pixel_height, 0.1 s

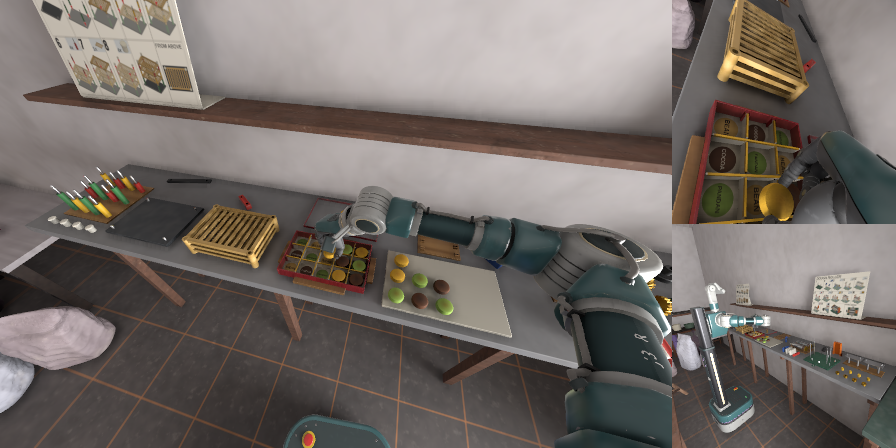R -17 485 373, 1 100 -1, -73 2 68, 17, tips 15 24 124, 15 68 125, 6 44 66, -10 42 59, -22 41 54. Base. Head 9 46. Camera 542, 0 72 70, 100 0 0

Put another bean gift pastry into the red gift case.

R325250053501499500485t500505499i501494499m500500500r500500500l501500499 B500500500
